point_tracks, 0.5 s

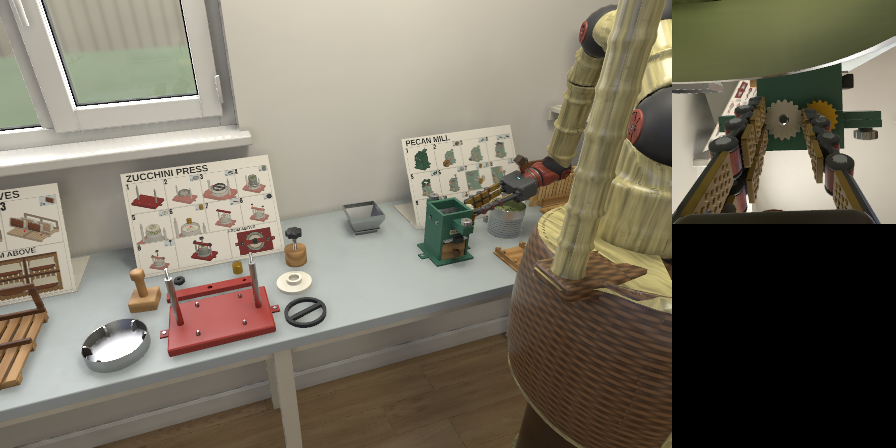R 411 -49 1235, -90 44 -7, 29 46 -84, 31. Base. Camera 690, -4 -88 -48
0: (509.6, 188.8, 1.243)
1: (469.5, 202.8, 1.256)
2: (479.4, 210.2, 1.213)
base: (0.000, 0.000, 0.000)

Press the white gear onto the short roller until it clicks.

0: (506.9, 189.1, 1.242)
1: (467.7, 203.8, 1.251)
2: (475.7, 209.7, 1.216)
